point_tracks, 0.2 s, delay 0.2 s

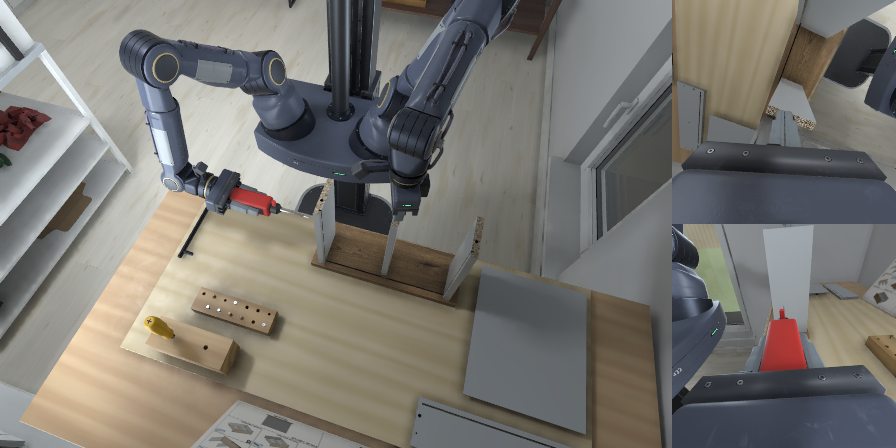R -203 -53 1026, 94 33 -1, -30 81 -50, 42. L 130 -20 816, 2 56 83, 3 -83 56, 0. Base. Camera 988, -2 -51 -86
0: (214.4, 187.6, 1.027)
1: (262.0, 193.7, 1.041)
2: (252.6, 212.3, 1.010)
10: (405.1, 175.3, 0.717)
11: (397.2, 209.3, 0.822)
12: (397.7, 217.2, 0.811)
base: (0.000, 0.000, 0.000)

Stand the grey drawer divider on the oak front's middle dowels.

0: (214.4, 188.1, 1.026)
1: (261.3, 195.6, 1.037)
2: (253.5, 211.3, 1.011)
10: (405.5, 176.0, 0.717)
11: (397.5, 209.0, 0.823)
12: (398.2, 218.8, 0.809)
